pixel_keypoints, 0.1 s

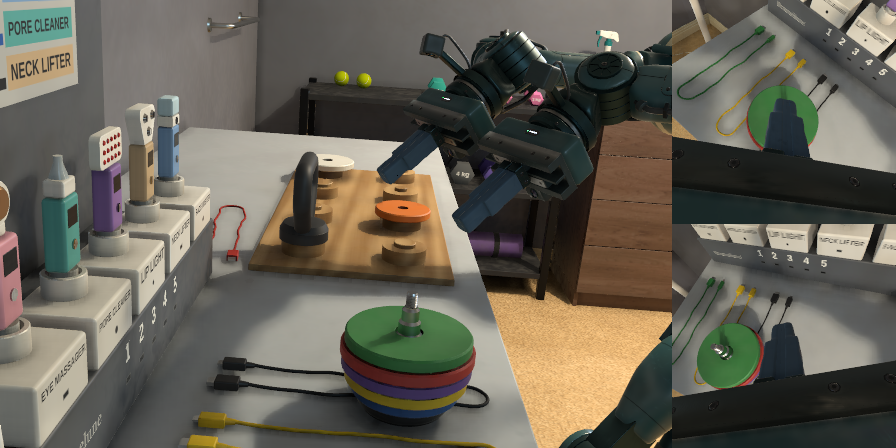R 65 -63 899, -74 65 -17, -45 -30 84, 0. L 134 -7 768, -74 66 -17, -46 -30 84, 0. Base. Camera 434, 6 -95 -30

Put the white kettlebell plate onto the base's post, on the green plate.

R624326501557424498548417503 L710376501623484501635492501 B505495483
